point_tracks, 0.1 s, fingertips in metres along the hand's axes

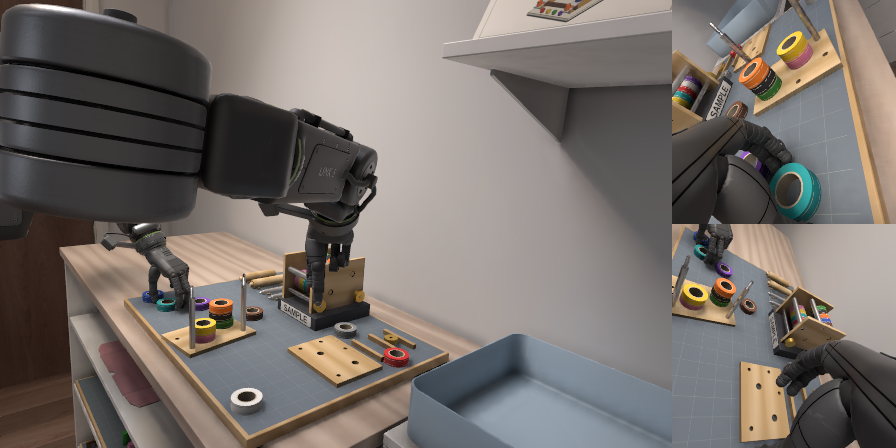R -27 90 622, -6 98 19, -8 -20 98, 53, tips 12 6 105, 20 72 105, 6 72 105, -8 34 55, -18 33 50. L -360 166 948, -6 98 20, -94 -12 33, 53, tips 12 -6 104, 20 -72 105, 5 -72 105, -8 -34 55, -17 -33 50. Base. Camera 401, 6 -98 -20
0: (320.1, 202.2, 0.599)
1: (316.8, 296.2, 0.586)
2: (315.0, 278.6, 0.657)
3 thumb: (0.012, 0.006, 0.105)
4 index: (0.020, 0.072, 0.105)
5 middle: (0.006, 0.072, 0.105)
6 ring: (-0.008, 0.034, 0.055)
7 little: (-0.018, 0.033, 0.050)
10: (166.0, 246.4, 0.925)
11: (153.2, 297.7, 0.960)
12: (180.8, 303.9, 0.936)
13 thumb: (0.012, -0.006, 0.104)
14 index: (0.020, -0.072, 0.105)
15 middle: (0.005, -0.072, 0.105)
16 ring: (-0.008, -0.034, 0.055)
17 little: (-0.017, -0.033, 0.050)
base: (0.000, 0.000, 0.000)

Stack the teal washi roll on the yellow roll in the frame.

0: (320.1, 202.2, 0.599)
1: (316.7, 296.2, 0.586)
2: (314.9, 278.5, 0.658)
3 thumb: (0.013, 0.006, 0.105)
10: (166.0, 246.5, 0.925)
11: (153.6, 297.9, 0.960)
12: (180.4, 304.0, 0.936)
13 thumb: (0.012, -0.009, 0.104)
14 index: (0.020, -0.069, 0.105)
15 middle: (0.005, -0.069, 0.105)
17 little: (-0.018, -0.033, 0.050)
